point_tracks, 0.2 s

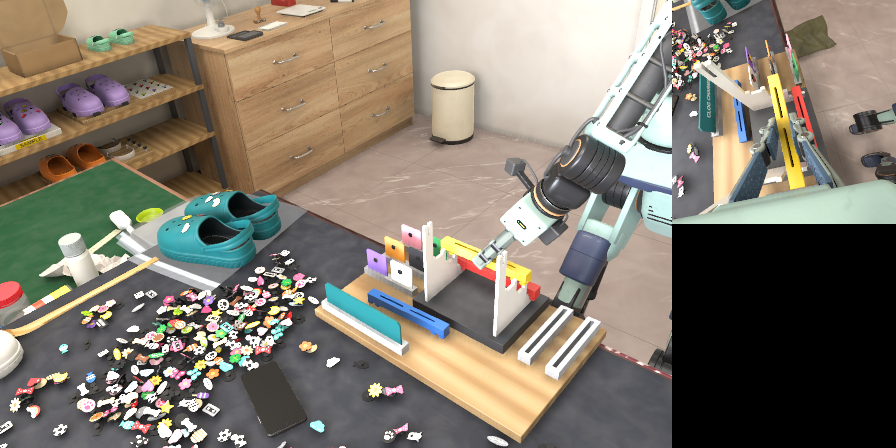R 276 56 1028, -31 50 81, 71 -45 55, 19. Base. Camera 771, -11 -83 -54
0: (524.7, 220.5, 0.931)
1: (480.5, 259.1, 1.017)
2: (492.6, 248.7, 1.039)
base: (0.000, 0.000, 0.000)

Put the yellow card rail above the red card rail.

0: (524.3, 227.1, 0.938)
1: (483.4, 262.7, 1.029)
2: (489.5, 257.4, 1.040)
